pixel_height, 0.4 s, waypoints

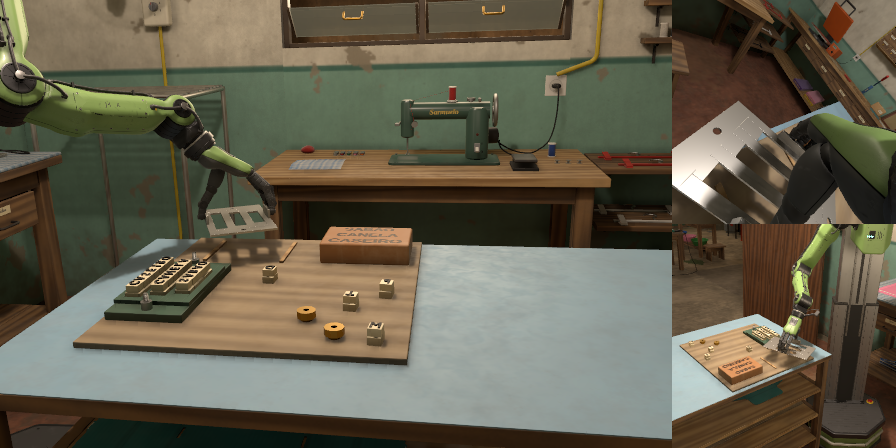R -205 324 1242, 6 99 -16, 95 -1 30, 96, tips 17 -23 117, 21 113 120, 4 111 123, -12 111 120. Base. Camera 407, -1 27 96, 100 3 0

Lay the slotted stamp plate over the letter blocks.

R237212084500500499500t495510503i500489504m501490502r501495502 B500500496
